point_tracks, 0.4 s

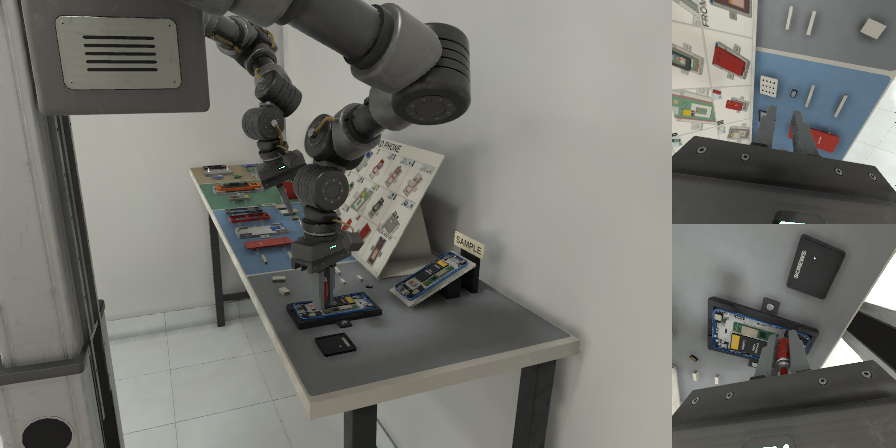R -23 137 894, 1 96 29, -62 23 -75, 15. L -94 -44 1179, 32 85 41, -90 41 -14, 22. Base. Camera 430, 0 -96 -29
0: (320.9, 235.7, 0.860)
1: (328.2, 295.7, 0.907)
2: (315.9, 302.4, 0.881)
10: (276.7, 158.8, 1.129)
11: (287.2, 208.2, 1.176)
12: (303.4, 201.1, 1.182)
base: (0.000, 0.000, 0.000)

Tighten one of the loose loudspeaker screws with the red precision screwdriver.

0: (321.3, 235.3, 0.859)
1: (320.4, 296.3, 0.903)
2: (324.0, 300.9, 0.885)
10: (276.7, 158.8, 1.129)
11: (287.1, 208.2, 1.176)
12: (303.4, 201.1, 1.182)
